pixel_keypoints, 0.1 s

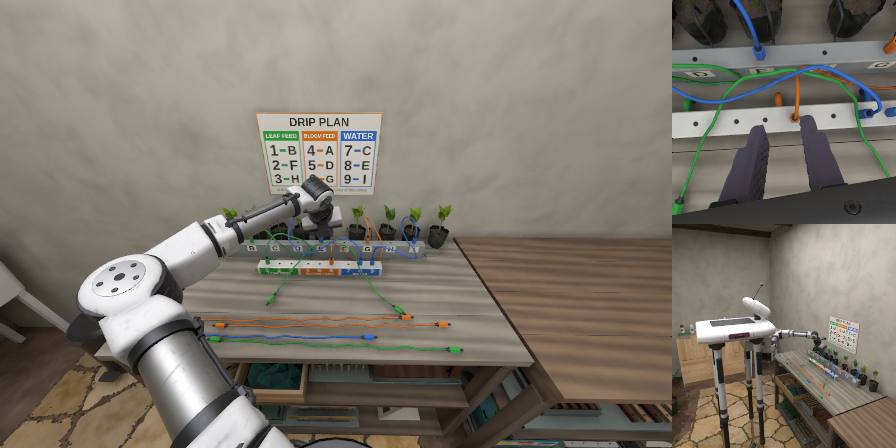R -36 33 730, 5 47 88, 98 -18 4, 27. Base. Head 0 34. Camera 1435, 0 -83 -56

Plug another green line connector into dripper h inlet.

R498485496495529467509523473 B500500500 E501500
